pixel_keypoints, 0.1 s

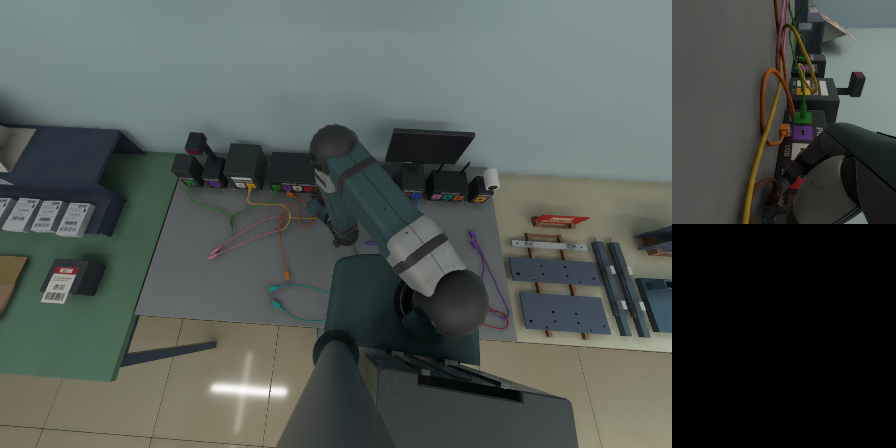R -66 -89 988, 6 -48 88, -94 -32 -11, 6, tips 13 32 124, 15 63 126, 6 44 67. Base. Head 9 69. Camera 903, 0 -36 -93

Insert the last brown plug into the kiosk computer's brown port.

R478487489483467490480464491t502508498i501490497m500500497 B500500500
